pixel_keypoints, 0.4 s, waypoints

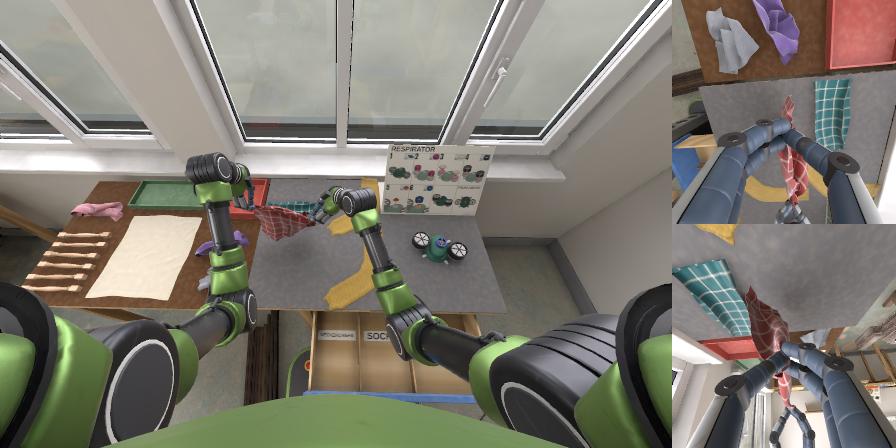R -79 -29 837, -64 40 65, -2 84 -54, 0, tips 0 -4 146, 12 6 147, -12 6 147. L -287 -65 793, 0 55 84, 20 -82 54, 0, tips 0 7 145, 12 -2 146, -12 -5 146. Base. Head 0 57. Camera 1651, 0 -54 -84

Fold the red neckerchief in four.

R497469525477488523476495523t500523486i500482491m500482491 L403440526416472523414479524t500479489i500514492m500517491 B500500500
